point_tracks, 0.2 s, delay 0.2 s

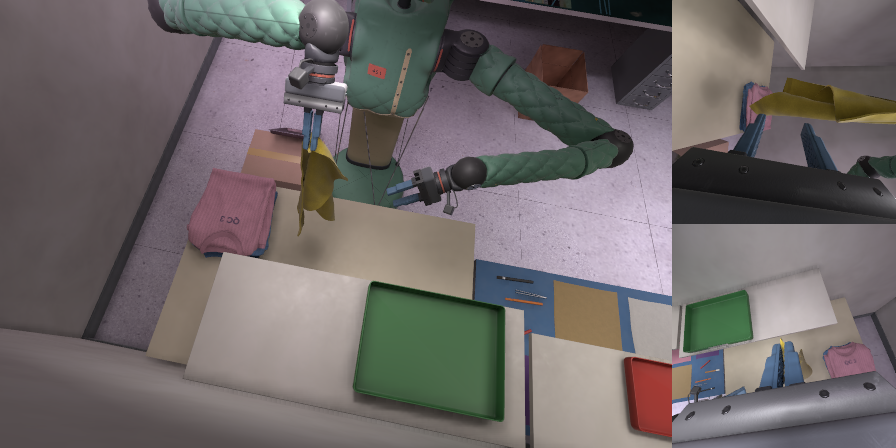R -52 -164 728, -15 85 50, -98 -19 4, 4. L 167 -76 1024, -91 28 31, -42 -50 -76, 50. Camera 1434, 4 -38 -93
0: (316.4, 79.8, 0.668)
1: (315.2, 143.3, 0.727)
2: (303.4, 141.1, 0.728)
10: (435.3, 182.9, 0.987)
11: (389.7, 189.3, 0.998)
12: (396.9, 202.9, 1.051)

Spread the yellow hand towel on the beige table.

0: (316.4, 79.6, 0.667)
1: (314.1, 142.9, 0.727)
2: (304.4, 141.1, 0.728)
10: (435.0, 185.5, 0.972)
11: (389.1, 192.7, 0.979)
12: (394.7, 200.1, 1.042)
